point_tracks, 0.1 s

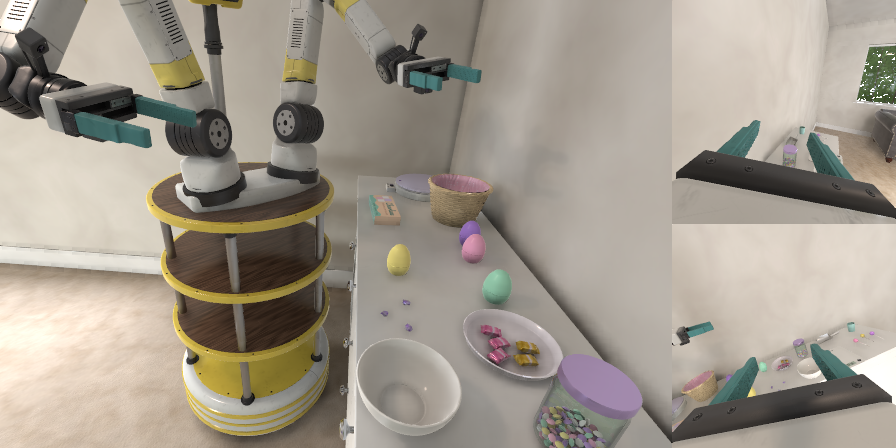R -241 -138 471, 96 27 -12, -25 51 -82, 89. L 243 -292 671, 34 50 -80, -93 27 -23, 80. Camera 474, 4 -90 -44
0: (91.6, 106.6, 0.486)
1: (188.4, 116.0, 0.516)
2: (136.7, 136.8, 0.427)
10: (422.3, 70.9, 0.767)
11: (433.6, 82.8, 0.659)
12: (475.9, 74.6, 0.683)

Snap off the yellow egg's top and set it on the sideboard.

0: (117.8, 115.0, 0.493)
1: (209.4, 129.3, 0.522)
2: (170.8, 148.3, 0.444)
10: (422.0, 80.1, 0.777)
11: (431.9, 94.8, 0.672)
12: (473.2, 87.1, 0.694)
